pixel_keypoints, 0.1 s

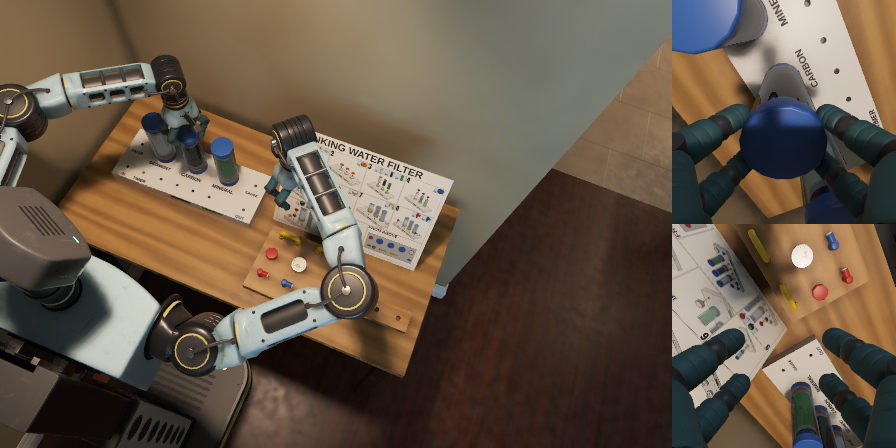R -93 -72 1140, -7 41 91, -80 52 -30, 51, tips 19 -34 131, 19 33 131, -19 34 131, -19 -33 131. L -386 -232 1317, -8 42 90, -76 56 -33, 43, tips 19 29 131, 19 -30 131, -19 -28 131, -19 27 131. Base. Camera 1322, 8 -41 -91

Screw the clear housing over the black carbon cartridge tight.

R458409500472438501444464499t500500500i500501500m500499500r500500500 L342321501344371502359358499t500495499i500505499m500506498r500493498 B500500500
